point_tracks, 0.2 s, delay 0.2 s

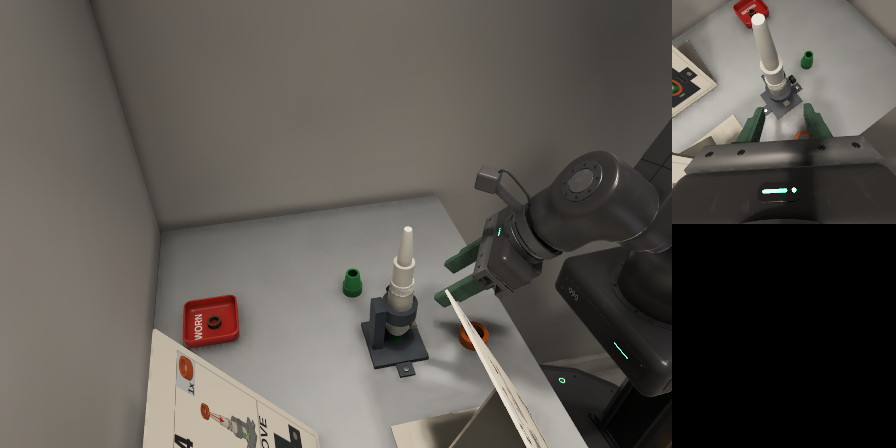R 155 76 681, -56 48 68, 36 -60 71, 56. Camera 652, 0 -76 -65
0: (521.6, 239.1, 0.600)
1: (444.1, 299.3, 0.654)
2: (454.9, 260.9, 0.708)

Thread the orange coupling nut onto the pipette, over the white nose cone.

0: (538.5, 263.1, 0.639)
1: (471.4, 323.2, 0.700)
2: (488.9, 283.6, 0.756)
